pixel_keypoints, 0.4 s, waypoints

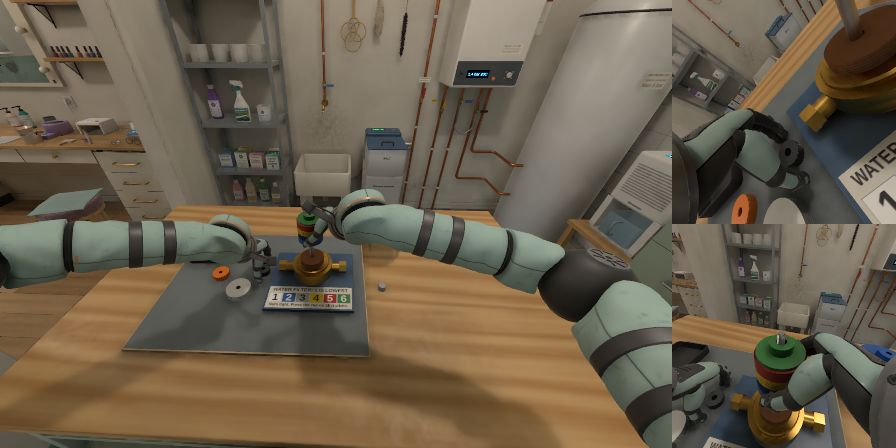R -56 23 565, -63 55 55, 20 -58 79, 48, tips 13 9 104, 19 69 105, 3 70 105. L -184 113 638, 0 81 59, -3 59 -81, 54, tips 13 -6 104, 17 -73 105, 3 -73 105. Base. Head 1 28. Camera 488, 0 -81 -59

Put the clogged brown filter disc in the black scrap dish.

R510406395468475415475456402t501522496i499486498m500490498 L418509500424580505431552495t500500500i500500500m500500499 B500500500
